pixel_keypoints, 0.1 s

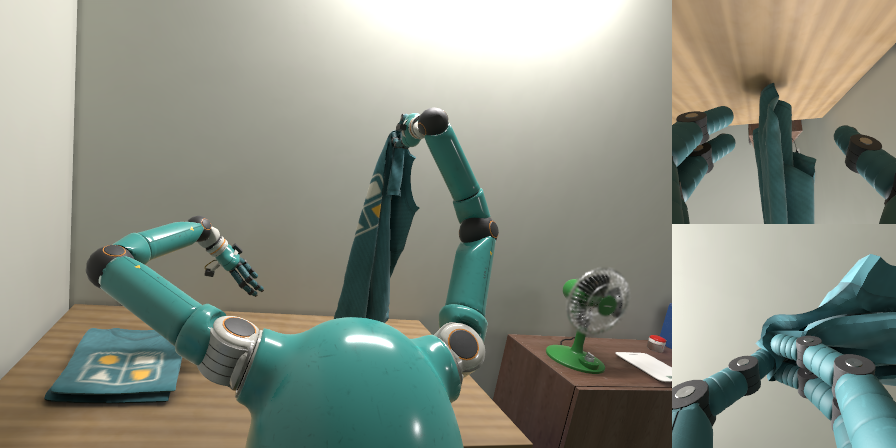R 185 -263 1273, -22 -7 97, -11 99 5, 0, tips 0 -14 144, 12 -1 145, -12 -1 144. L -242 173 1280, 58 69 44, -25 -37 90, 75, tips 0 47 145, 12 -45 147, -12 -45 147. Base. Camera 669, 14 -97 -18

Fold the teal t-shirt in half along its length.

R576355490560358491559368491t500518491i500486492m500489494 L392554501420582498422604496t500500500i500500500m500500500 B500500500
